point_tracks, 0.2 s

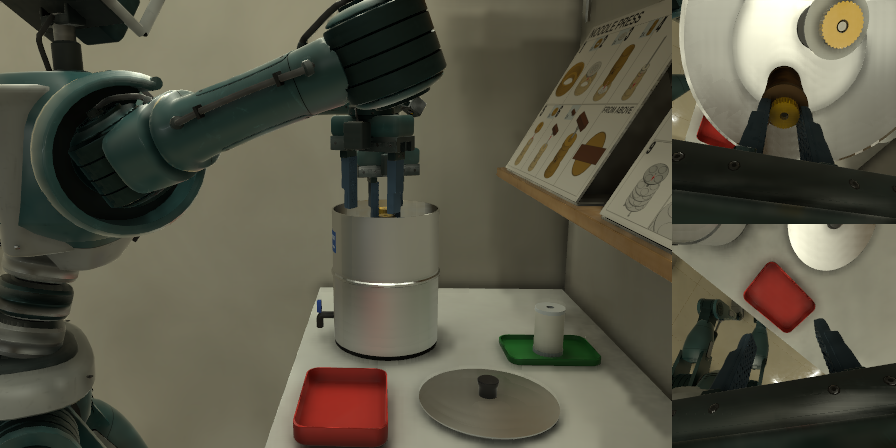R 51 -31 805, 1 98 20, 78 12 -61, 63. L 89 -15 1020, 1 98 21, 98 -6 20, 29. Base. Camera 448, -2 -98 -20
0: (370.6, 114.9, 0.780)
1: (347.5, 198.5, 0.830)
2: (395.6, 203.9, 0.780)
10: (384.7, 147.4, 0.995)
11: (397.5, 213.9, 1.025)
12: (371.4, 215.4, 1.015)
base: (0.000, 0.000, 0.000)

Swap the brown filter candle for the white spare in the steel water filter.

0: (370.5, 115.0, 0.780)
1: (347.4, 198.6, 0.830)
2: (395.6, 204.0, 0.780)
10: (384.7, 147.5, 0.996)
11: (391.3, 213.4, 1.032)
12: (377.2, 216.2, 1.008)
